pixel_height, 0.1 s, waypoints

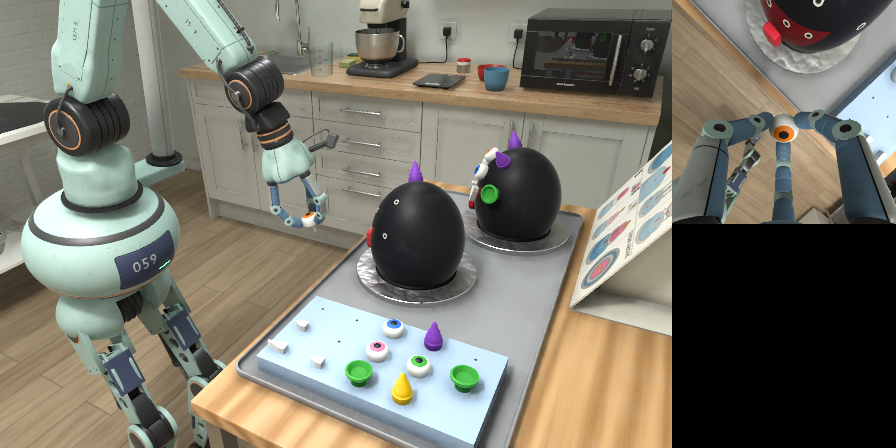R -65 427 840, 30 95 -2, -23 5 -97, 28, tips 0 -21 146, 18 11 146, -20 11 146. Base. Camera 561, -2 47 88, 100 4 0

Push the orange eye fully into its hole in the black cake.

R323199158496507476486t500509497i489494495m512493494 B500500500
